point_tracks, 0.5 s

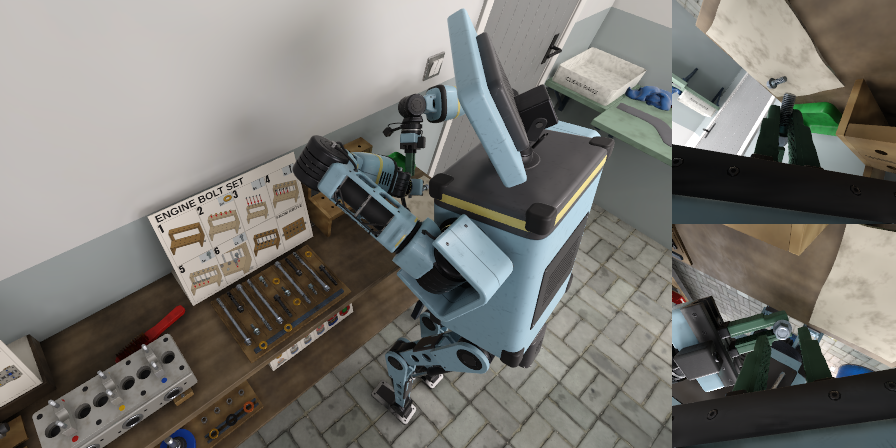R 242 -169 1265, 0 99 17, 37 -16 92, 30. L 242 -111 1268, 37 0 93, -93 -6 37, 10. Base. Camera 1002, 7 -65 -76
0: (410.1, 133.6, 1.245)
1: (407.5, 171.5, 1.242)
2: (410.5, 171.0, 1.288)
10: (401.3, 185.6, 1.157)
11: (404.4, 188.9, 1.274)
12: (413.7, 189.1, 1.263)
base: (0.000, 0.000, 0.000)

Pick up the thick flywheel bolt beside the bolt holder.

0: (410.5, 142.4, 1.246)
1: (408.0, 180.3, 1.243)
2: (411.0, 179.4, 1.289)
10: (401.4, 185.6, 1.157)
11: (406.0, 188.9, 1.272)
12: (412.1, 189.1, 1.264)
